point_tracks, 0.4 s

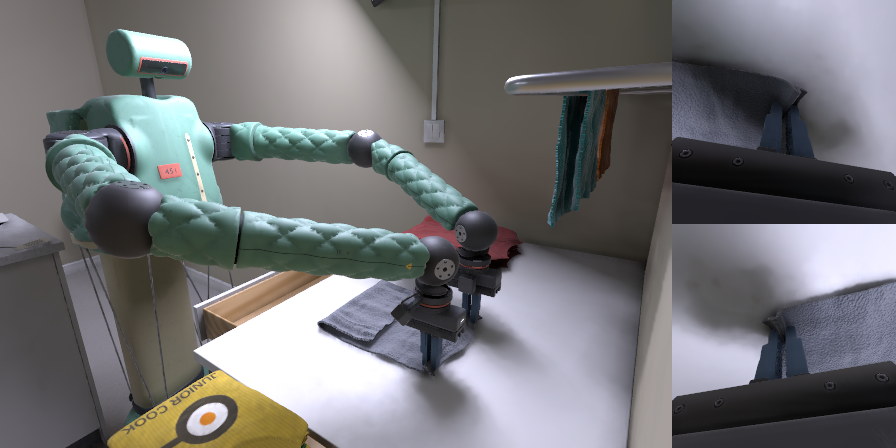R 184 264 727, 5 96 29, -77 -15 62, 6. L 314 214 875, 5 96 28, 77 15 -62, 7. Base. Camera 1285, -4 -96 -29
0: (431.4, 304.0, 0.693)
1: (436.3, 362.0, 0.719)
2: (423.7, 356.9, 0.735)
10: (472.5, 267.3, 0.841)
11: (475.2, 316.5, 0.867)
12: (463.9, 313.1, 0.883)
base: (0.000, 0.000, 0.000)

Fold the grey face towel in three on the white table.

0: (420.3, 292.2, 0.702)
1: (429.8, 351.0, 0.722)
2: (417.1, 346.9, 0.740)
10: (463.1, 257.9, 0.851)
11: (469.9, 307.5, 0.871)
12: (458.4, 304.9, 0.889)
